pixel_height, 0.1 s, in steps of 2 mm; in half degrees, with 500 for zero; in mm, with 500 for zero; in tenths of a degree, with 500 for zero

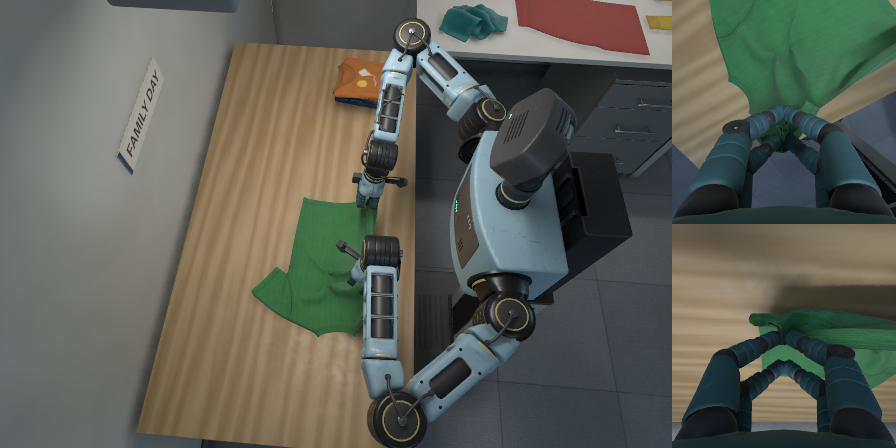R 82 1121 628, -12 99 1, -7 0 -100, 0, tips 18 -10 128, 19 7 128, -19 5 127, -19 -5 128. L 67 1045 365, -9 99 9, 58 -3 82, 0, tips 19 4 131, 19 -5 133, -19 -9 132, -19 8 131. Base. Camera 2039, 0 90 44, 100 0 0

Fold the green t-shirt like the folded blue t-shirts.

R366199456500500499499t500520489i500470479m500473481r500527481 L365278495500500499500t500474483i500539469m500539471r500463472
